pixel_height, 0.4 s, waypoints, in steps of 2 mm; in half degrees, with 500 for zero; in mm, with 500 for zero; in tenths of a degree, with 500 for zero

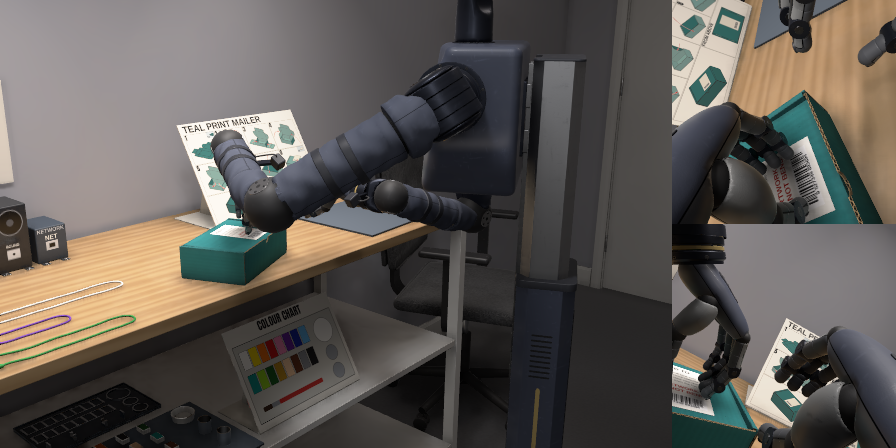R -77 420 1619, -69 62 37, -47 -77 43, 40, tips 15 19 124, 21 74 126, 4 74 125, -12 75 122, -27 77 109. L -191 466 1598, -4 100 1, -23 0 -97, 36, tips 15 -22 124, 21 -73 125, 4 -73 125, -13 -73 122, -27 -75 109. Base. Camera 1418, 0 28 96, 100 1 0

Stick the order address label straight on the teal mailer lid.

R302202499500500500501t500500500i500500500m500500500r500499500l500500500 L256231468500500500499t500500500i500501500m500500500r500499500l500500500 B500500500
